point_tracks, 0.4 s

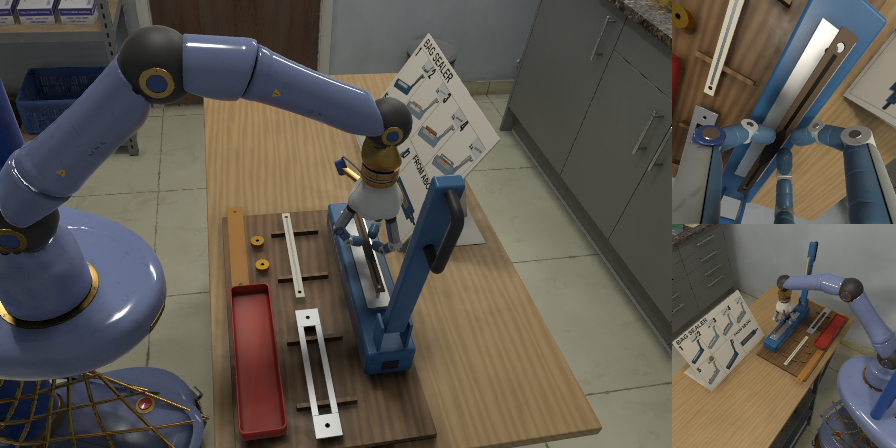R 59 34 1009, -7 73 68, 98 -7 17, 19, tips 0 -19 133, 14 9 132, -14 9 132. Base. Camera 818, 7 -73 -68
0: (375.9, 190.5, 0.927)
1: (357.4, 243.3, 1.006)
2: (378.7, 241.6, 1.013)
3: (0.000, -0.019, 0.133)
4: (0.014, 0.009, 0.132)
5: (-0.014, 0.009, 0.132)
base: (0.000, 0.000, 0.000)

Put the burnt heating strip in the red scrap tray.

0: (376.5, 187.3, 0.923)
1: (358.9, 240.6, 1.002)
2: (378.1, 239.1, 1.008)
3: (0.000, -0.015, 0.131)
4: (0.015, 0.006, 0.131)
5: (-0.015, 0.006, 0.131)
